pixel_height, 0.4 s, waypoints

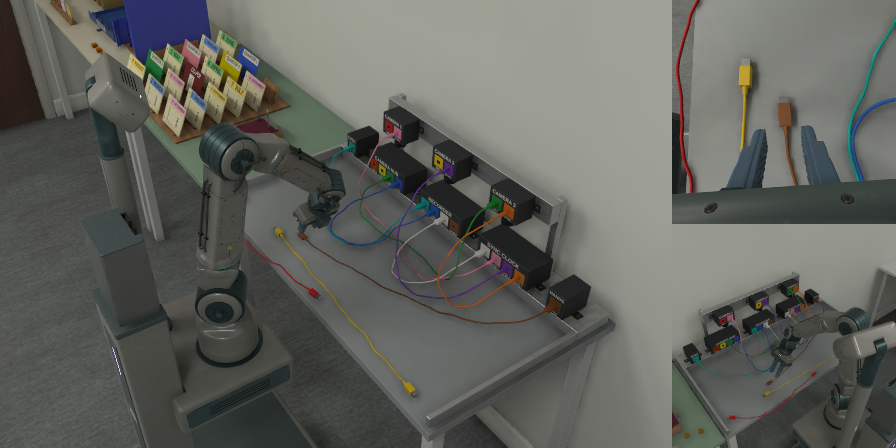R -101 1218 1553, -29 87 41, 82 0 58, 30. Base. Camera 1279, -1 62 79, 100 2 0

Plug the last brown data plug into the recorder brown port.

R302234012
